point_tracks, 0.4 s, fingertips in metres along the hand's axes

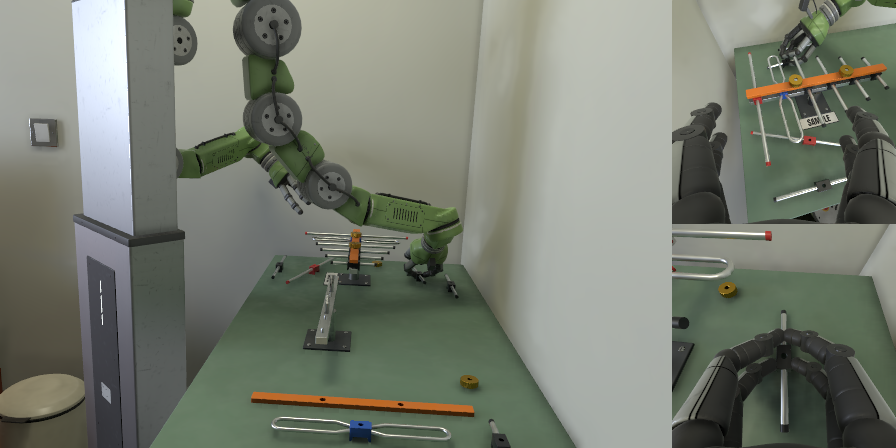R 227 118 1471, -8 47 88, 100 2 8, 0, tips 18 -5 146, 18 7 146, -18 14 147, -18 -15 146. L -66 -65 1537, 72 68 -9, -31 21 -93, 126, tips 18 74 147, 18 -74 147, -18 -74 147, -18 74 147. Base. Camera 444, 4 -98 -20
0: (428.8, 247.6, 1.365)
1: (415.1, 266.5, 1.470)
2: (422.3, 266.6, 1.472)
3 thumb: (0.018, -0.005, 0.146)
4 index: (0.018, 0.007, 0.146)
5 middle: (-0.018, 0.014, 0.147)
6 ring: (-0.018, -0.015, 0.146)
10: (281.3, 171.5, 1.548)
11: (302.1, 204.6, 1.470)
12: (320.3, 196.0, 1.605)
13 thumb: (0.018, 0.074, 0.147)
14 index: (0.018, -0.074, 0.147)
15 middle: (-0.018, -0.074, 0.147)
16 ring: (-0.018, 0.074, 0.147)
base: (0.000, 0.000, 0.000)

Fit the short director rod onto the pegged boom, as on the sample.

0: (428.8, 246.4, 1.365)
1: (415.1, 265.3, 1.470)
2: (422.3, 265.4, 1.471)
3 thumb: (0.018, -0.003, 0.145)
4 index: (0.018, 0.004, 0.145)
5 middle: (-0.018, 0.007, 0.145)
6 ring: (-0.018, -0.009, 0.144)
10: (281.3, 171.5, 1.548)
11: (302.1, 204.7, 1.469)
12: (320.3, 195.9, 1.605)
